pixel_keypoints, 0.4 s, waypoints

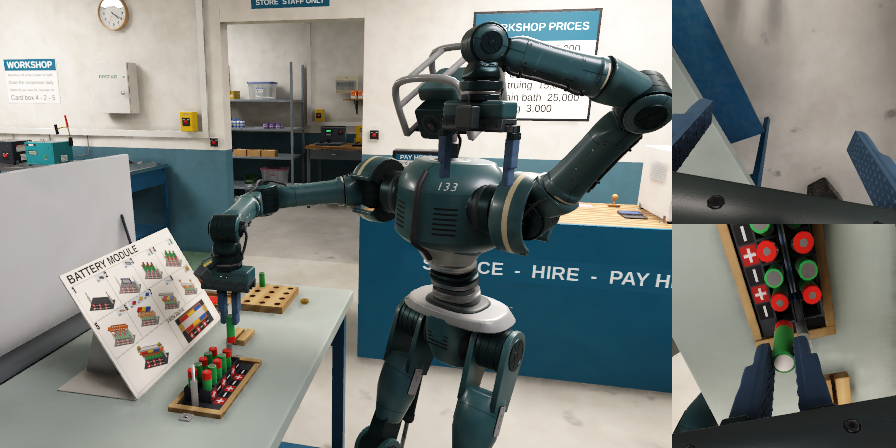R -239 212 1138, -1 97 24, -98 -6 21, 17. L 234 -83 849, -1 97 23, 68 17 -71, 110. Base. Camera 610, 1 -97 -23

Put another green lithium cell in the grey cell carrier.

R392575505398650506389649503 L642316500 B500500500
